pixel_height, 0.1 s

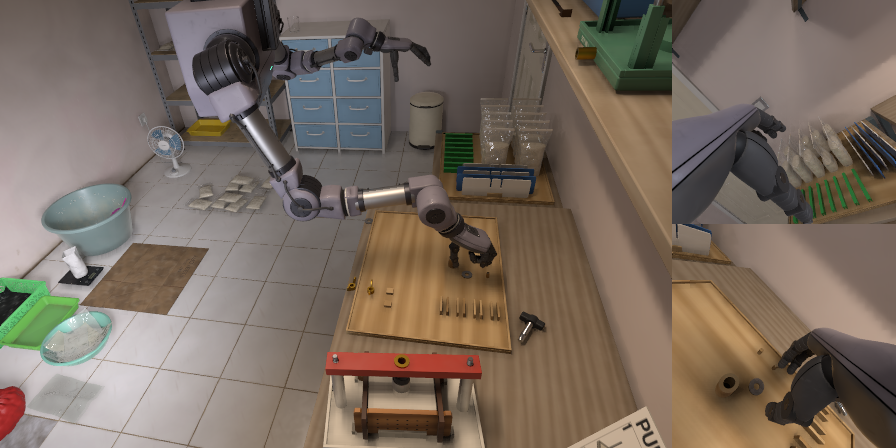R 278 798 850, 0 100 0, 100 0 4, 50, tips 15 14 124, 23 79 126, 5 79 125, -11 40 65, -27 38 60. L 218 525 1530, 43 90 -2, -90 43 4, 96, tips 15 12 123, 26 -105 124, 5 -106 125, -16 -106 122, -40 -102 103. Base. Camera 872, -5 61 79, 100 8 0

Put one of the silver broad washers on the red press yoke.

R468261072500500500500t500500500i500501500m500500500r500500499l500500500 L411069347t500500500
